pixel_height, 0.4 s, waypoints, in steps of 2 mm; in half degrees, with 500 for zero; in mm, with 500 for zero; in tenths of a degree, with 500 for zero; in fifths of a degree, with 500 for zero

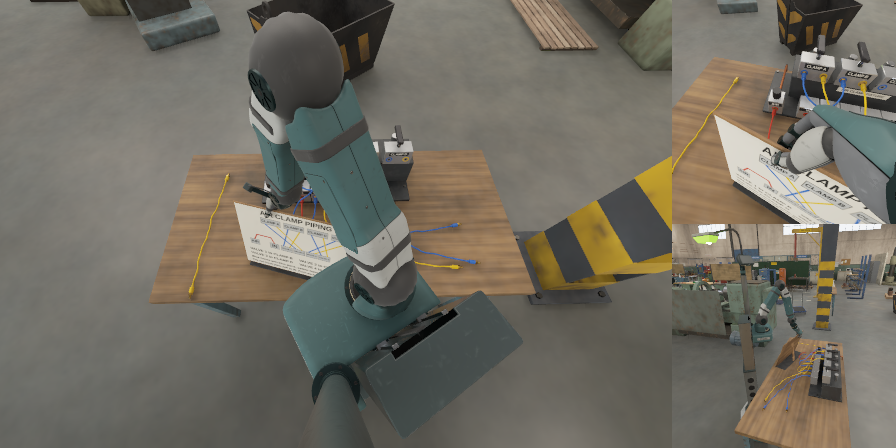R -219 711 403, -52 81 -26, 17 40 90, 0, tips 15 40 124, 21 54 126, 4 55 125. Base. Head -30 63. Camera 1811, 0 89 45, 100 0 0

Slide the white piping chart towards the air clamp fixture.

R270206550500506500500t503529486i499481491m501492496 B500500500 E501500
